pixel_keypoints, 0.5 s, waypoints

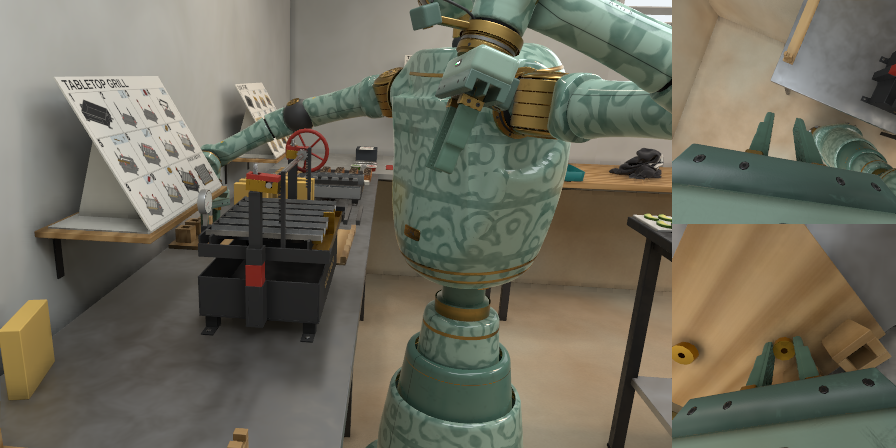R -367 21 1609, -3 96 26, -63 19 -76, 27. L 120 -72 623, -36 93 10, -10 -14 99, 28. Base. Camera 484, 3 -96 -27

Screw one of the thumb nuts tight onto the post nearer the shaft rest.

R389382443392446439388447450 L644255500 B500500500
